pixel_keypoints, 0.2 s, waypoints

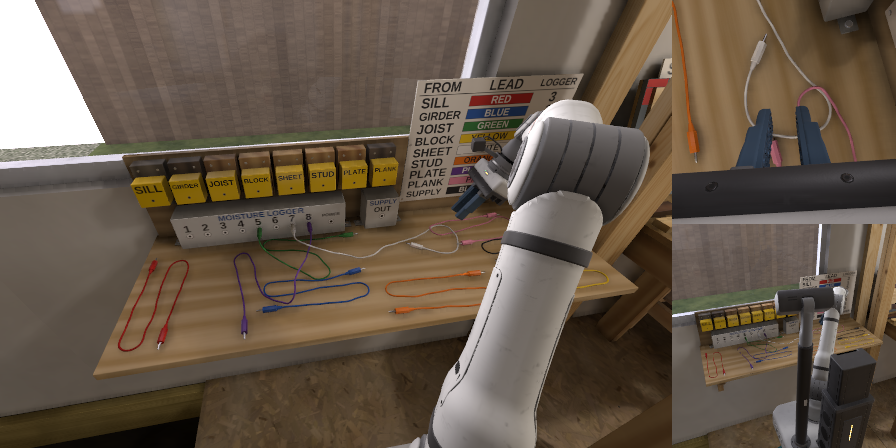R 301 -32 726, -50 68 53, -1 -62 78, 20. Base. Head -9 38. Camera 514, 0 -79 -61

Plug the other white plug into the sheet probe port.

R656432458615493474613479474 B500500500
